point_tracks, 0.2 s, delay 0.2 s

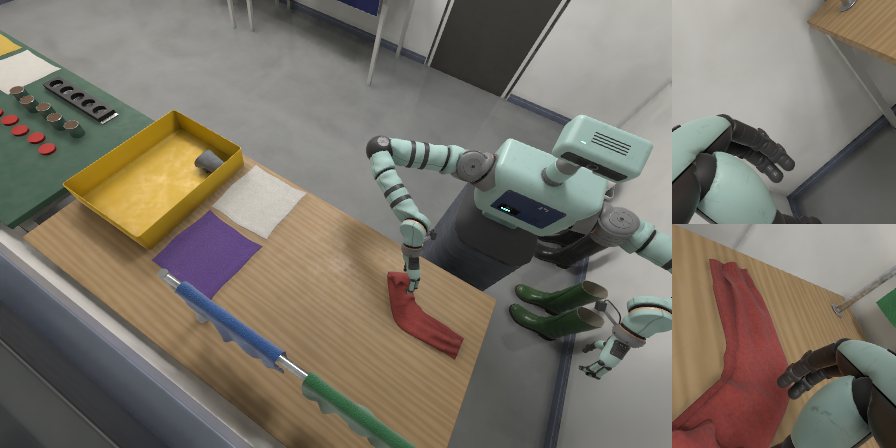R 238 183 1030, -10 52 85, 7 86 -51, 58, tips 13 4 105, 18 75 106, 3 75 106. L 694 377 863, -10 51 85, 46 -74 50, 40, tips 13 -13 104, 18 -66 105, 3 -66 105. Base. Camera 1832, 10 -52 -85
0: (418.7, 263.6, 0.928)
1: (404.7, 267.2, 1.050)
2: (409.1, 289.6, 1.010)
3: (0.013, 0.004, 0.105)
4: (0.018, 0.075, 0.106)
5: (0.003, 0.075, 0.106)
10: (623.0, 351.5, 0.761)
11: (585.0, 348.2, 0.878)
12: (583.8, 368.8, 0.848)
13: (0.013, -0.013, 0.104)
14: (0.018, -0.066, 0.105)
15: (0.003, -0.066, 0.105)
base: (0.000, 0.000, 0.000)

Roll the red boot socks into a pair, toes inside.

0: (414.4, 251.7, 0.965)
1: (402.4, 263.9, 1.078)
2: (406.5, 281.1, 1.033)
3: (0.013, 0.009, 0.105)
4: (0.018, 0.070, 0.106)
5: (0.003, 0.069, 0.106)
10: (623.1, 351.0, 0.761)
11: (585.2, 347.8, 0.878)
12: (583.9, 368.5, 0.848)
base: (0.000, 0.000, 0.001)
